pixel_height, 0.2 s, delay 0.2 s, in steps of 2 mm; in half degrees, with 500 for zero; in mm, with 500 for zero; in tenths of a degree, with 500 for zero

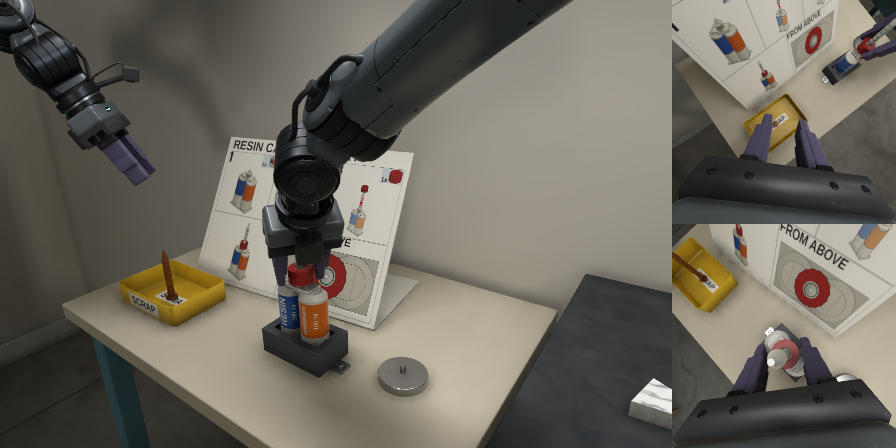R -63 294 587, -13 87 48, 96 -1 28, 45. L -334 183 750, 50 86 6, 12 0 -99, 34. Base. Camera 1234, -1 36 93, 100 4 0

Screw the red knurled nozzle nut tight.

R299268470500397500500 L141171526
